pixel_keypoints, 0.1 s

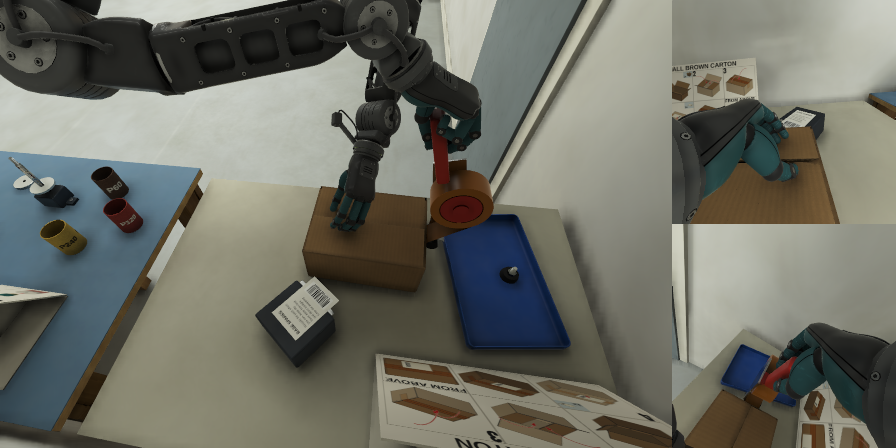R 171 -133 505, 13 55 82, 98 6 -20, 16, tips 14 30 125, 23 61 125, 5 61 124, -10 43 55. L 0 -20 681, -45 71 54, -12 -65 75, 44, tips 15 -18 124, 21 -76 126, 4 -76 125, -13 -77 121. Base. Camera 1482, -4 -58 -81

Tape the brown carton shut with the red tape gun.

R576260509573368499587366501t504539481i499485495m500478488r500499501 L526420509497471512502501506t496504500i500500500m500500500r499500500 B500500500
